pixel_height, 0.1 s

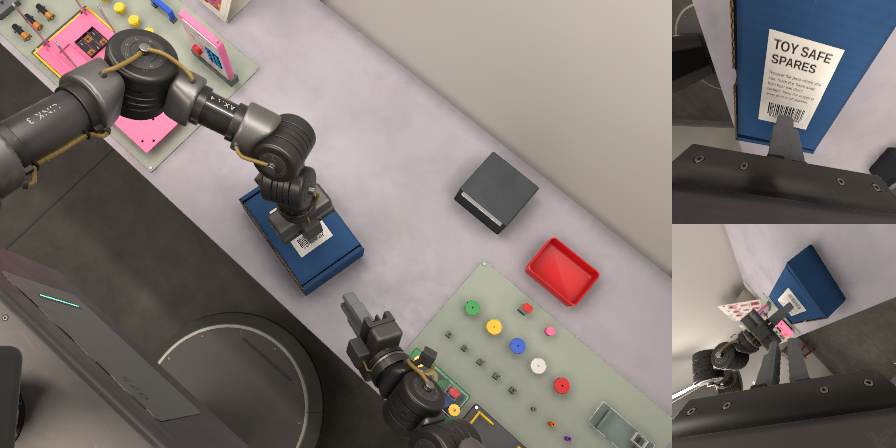R 15 1015 133, -44 45 78, -15 82 -56, 12. L -59 1121 281, 12 98 -17, 81 0 58, 0. Base. Camera 1222, -1 97 26, 100 1 0

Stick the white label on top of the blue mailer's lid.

R349303207500500500540 L307229116498500499540 B500500500
